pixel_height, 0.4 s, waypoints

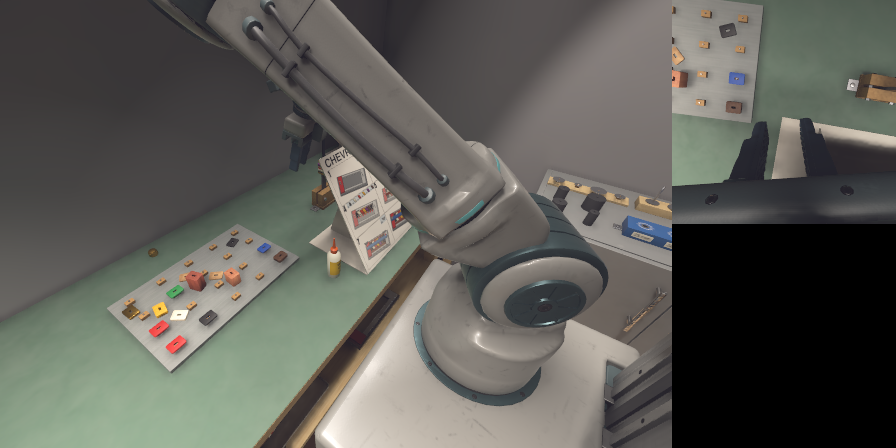R -83 324 637, -24 97 10, 39 0 92, 28. Base. Camera 562, 1 62 78, 100 -1 0

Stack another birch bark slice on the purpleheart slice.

R249204171504468513500 B500500500
